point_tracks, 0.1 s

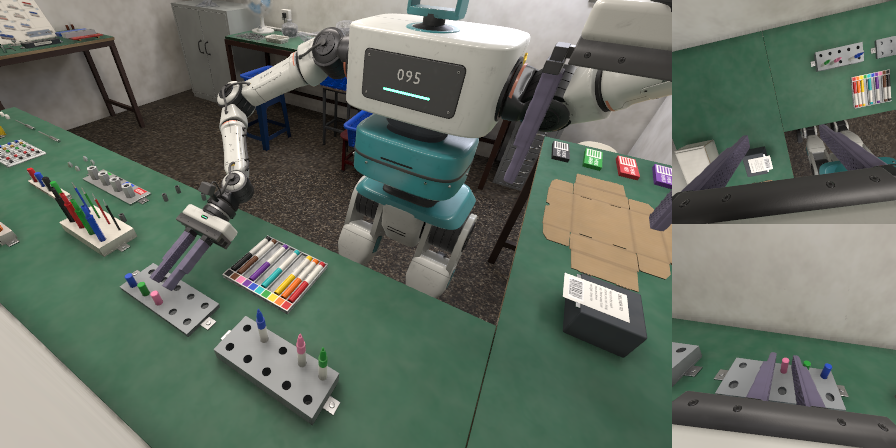R -360 117 681, -49 79 -37, -85 -35 38, 29. L 264 -36 347, -3 76 65, -82 -39 42, 128. Base. Camera 604, 3 -76 -65
0: (200.1, 232.7, 0.725)
1: (171.0, 283.6, 0.671)
2: (155.8, 273.8, 0.690)
10: (657.2, 70.0, 0.270)
11: (509.2, 167.7, 0.378)
12: (668.0, 215.8, 0.317)
base: (0.000, 0.000, 0.000)

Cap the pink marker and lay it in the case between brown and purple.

0: (197.8, 233.5, 0.727)
1: (167.4, 283.6, 0.671)
2: (152.2, 273.7, 0.689)
10: (657.4, 69.8, 0.270)
11: (509.4, 167.7, 0.378)
12: (668.3, 215.7, 0.317)
